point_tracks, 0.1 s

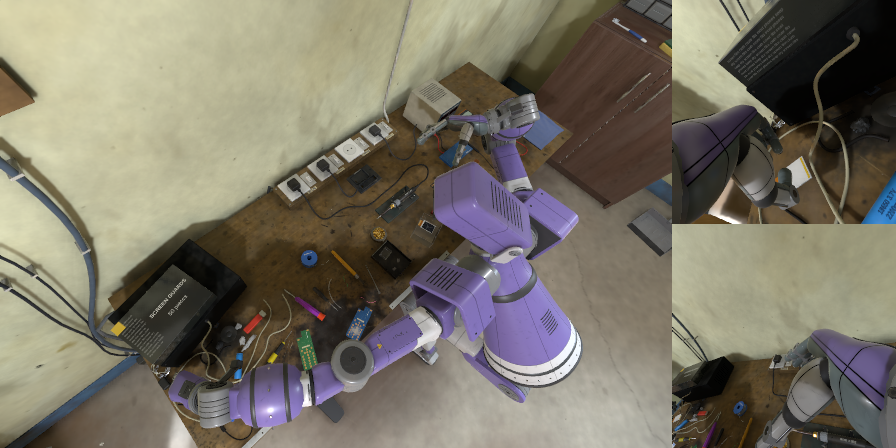R 281 -203 843, -60 78 16, -70 -62 35, 96, tips 15 -12 123, 21 106 124, 4 106 125, -13 107 122. L -363 425 809, -12 52 85, 95 31 -5, 11, tips 17 -28 105, 18 -66 106, 6 -43 73, -10 -40 64. Camera 1618, 7 -44 -90
0: (466.8, 112.5, 0.824)
1: (455.2, 160.7, 0.822)
2: (420.5, 138.1, 0.863)
3: (0.015, -0.012, 0.123)
4: (0.021, 0.106, 0.124)
5: (0.004, 0.106, 0.125)
6: (-0.013, 0.107, 0.122)
10: (183.9, 380.6, 0.707)
11: (202.8, 386.3, 0.808)
12: (191.7, 382.3, 0.809)
13: (0.017, -0.028, 0.105)
14: (0.018, -0.066, 0.106)
15: (0.006, -0.043, 0.073)
16: (-0.010, -0.040, 0.064)

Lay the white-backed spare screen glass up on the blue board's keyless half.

0: (466.6, 112.5, 0.824)
1: (455.0, 160.7, 0.823)
2: (420.3, 138.2, 0.863)
10: (183.2, 379.7, 0.709)
11: (205.1, 386.8, 0.809)
12: (189.3, 381.1, 0.812)
13: (0.017, -0.019, 0.107)
14: (0.016, -0.075, 0.108)
15: (0.006, -0.044, 0.074)
16: (-0.010, -0.040, 0.066)
